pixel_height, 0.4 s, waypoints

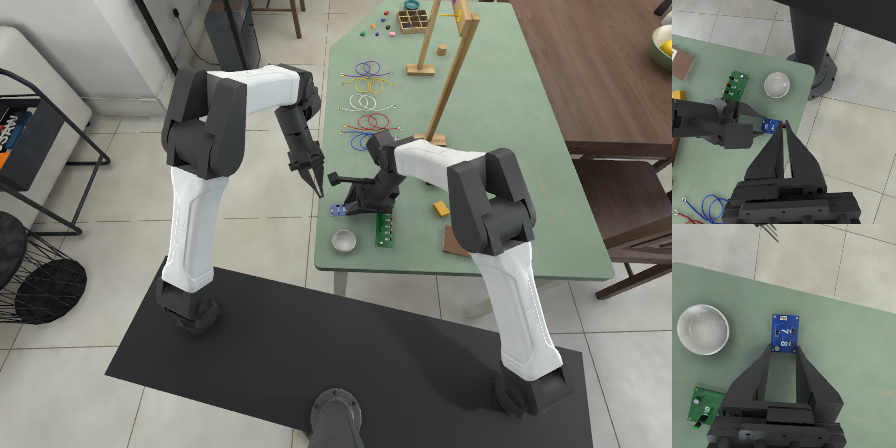R 32 711 409, -34 94 -3, -8 0 100, 34. L -38 603 385, 28 87 -42, -93 13 -35, 5. Camera 726, 0 89 45, 100 0 0

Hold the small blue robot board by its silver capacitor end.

R352201060536478501490 L319192123500500500498
